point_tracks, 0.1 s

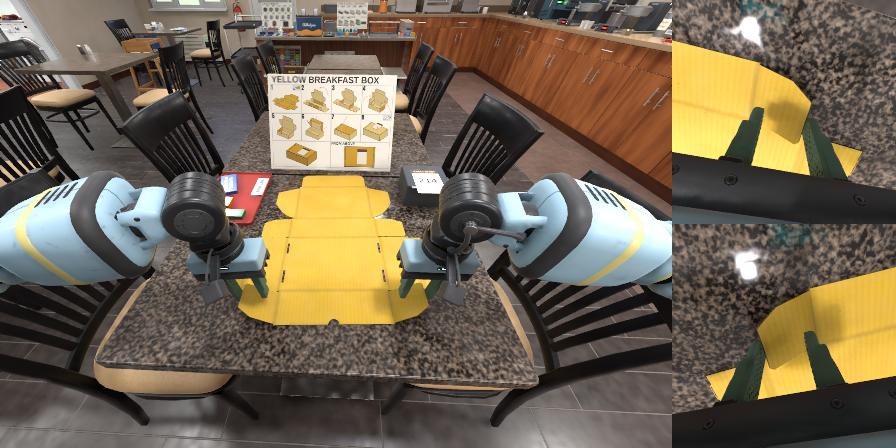R 153 127 460, -9 71 69, -100 -5 -7, 42. L -162 127 459, 9 72 69, -100 7 6, 42. Base. Head 0 44. Camera 1221, 0 -72 -69
0: (440.5, 249.9, 0.377)
1: (431.6, 290.7, 0.462)
2: (399.9, 289.6, 0.458)
10: (223.5, 249.3, 0.377)
11: (233.5, 291.2, 0.461)
12: (265.2, 289.3, 0.458)
base: (0.000, 0.000, 0.000)
head: (0.000, 0.767)

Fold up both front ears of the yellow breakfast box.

0: (434.8, 243.5, 0.365)
1: (421.6, 286.9, 0.451)
2: (390.6, 284.7, 0.444)
10: (229.4, 242.5, 0.366)
11: (243.2, 286.9, 0.451)
12: (274.4, 283.9, 0.445)
